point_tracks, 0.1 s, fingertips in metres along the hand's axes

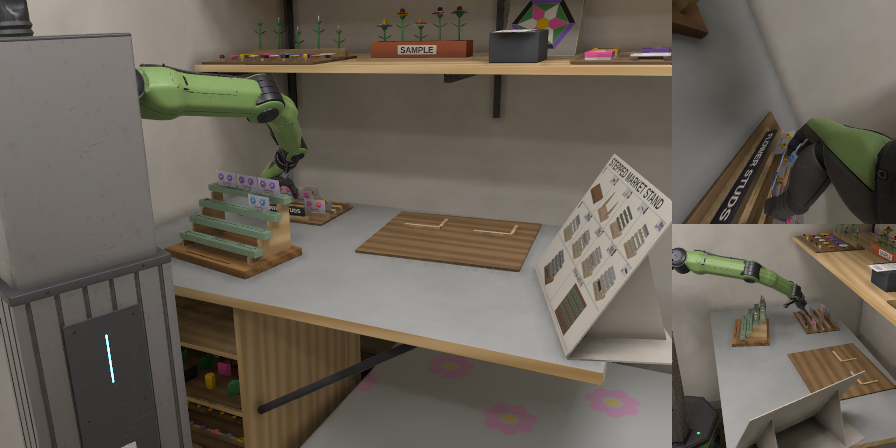R -154 -88 1930, 30 63 72, -88 -12 47, 45, tips 15 6 124, 15 87 125, 6 45 64, -10 42 58. Base. Camera 559, -3 -95 -30
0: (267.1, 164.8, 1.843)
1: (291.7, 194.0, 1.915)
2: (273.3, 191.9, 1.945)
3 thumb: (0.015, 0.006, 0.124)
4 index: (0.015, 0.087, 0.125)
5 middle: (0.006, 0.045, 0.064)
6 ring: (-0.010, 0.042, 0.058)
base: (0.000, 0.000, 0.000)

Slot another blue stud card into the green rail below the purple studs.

0: (267.1, 164.2, 1.843)
1: (289.5, 193.1, 1.918)
2: (275.4, 191.5, 1.941)
3 thumb: (0.015, 0.013, 0.124)
4 index: (0.015, 0.079, 0.125)
6 ring: (-0.010, 0.041, 0.058)
